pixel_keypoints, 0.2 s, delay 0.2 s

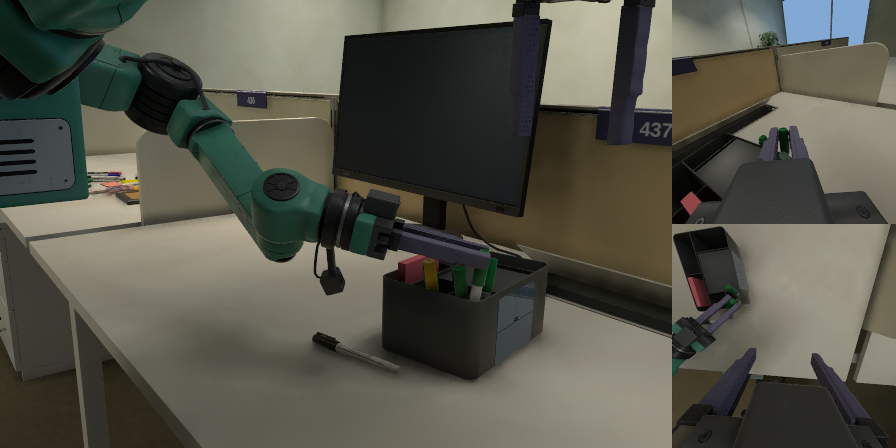R 188 -80 500, 0 97 24, 58 19 -79, 80. L 157 35 682, 96 25 -10, -18 29 -94, 15. Camera 346, 0 -97 -24

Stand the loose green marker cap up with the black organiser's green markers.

R743128500679346500787358500 L534512504639558515638548494
